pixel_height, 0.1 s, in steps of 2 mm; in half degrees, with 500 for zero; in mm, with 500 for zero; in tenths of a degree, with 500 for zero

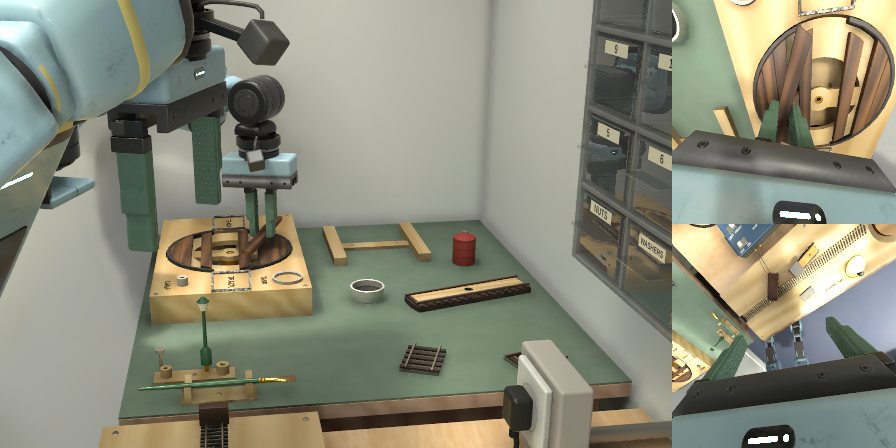R -124 197 640, 0 100 0, -25 0 -97, 110. L -120 437 1312, 1 100 -1, -98 1 20, 16. Base. Camera 1316, 0 31 95, 100 0 0

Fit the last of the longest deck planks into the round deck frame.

R177209559 L243229439500482500495 B500500500
